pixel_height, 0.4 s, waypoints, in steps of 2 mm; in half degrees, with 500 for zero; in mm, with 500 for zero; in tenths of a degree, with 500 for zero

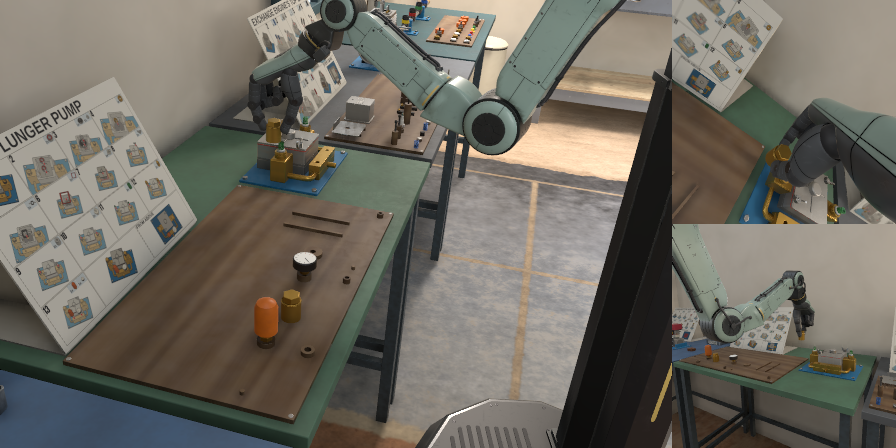R -96 502 1315, -1 100 0, -97 -1 26, 13, tips 20 33 148, 21 77 150, 8 54 76, -13 51 67. Base. Camera 1458, 3 48 88, 100 -6 0

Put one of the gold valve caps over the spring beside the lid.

R297078501500502499487t502516496i502486496m500500500r500500500
